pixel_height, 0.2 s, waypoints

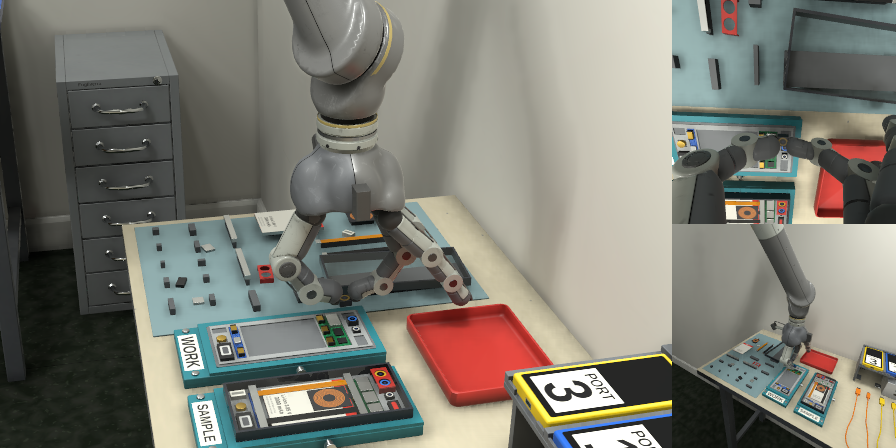R 19 553 966, 1 100 1, 97 -1 24, 6, tips 0 -17 157, 30 116 164, 0 13 160, -30 116 164. Base. Camera 590, 1 44 90, 100 -1 0

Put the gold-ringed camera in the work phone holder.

R348306027500500499498t500501499i500500500m500499499r500500500 B500500500
